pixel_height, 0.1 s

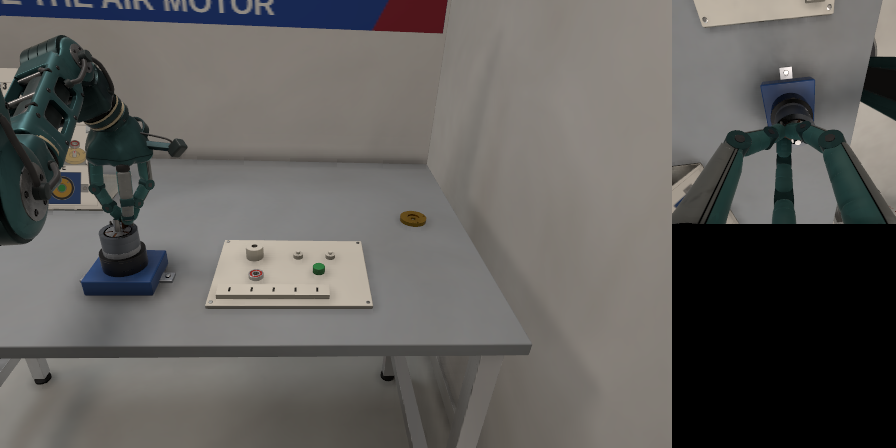R -326 365 656, -5 100 -6, -54 -8 -84, 0, tips 0 -7 152, 8 5 152, -8 5 152. Base. Camera 485, 2 49 87, 100 -4 0

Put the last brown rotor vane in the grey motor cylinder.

R126213120500500500501t500498500i501500500m499501500 B500500500
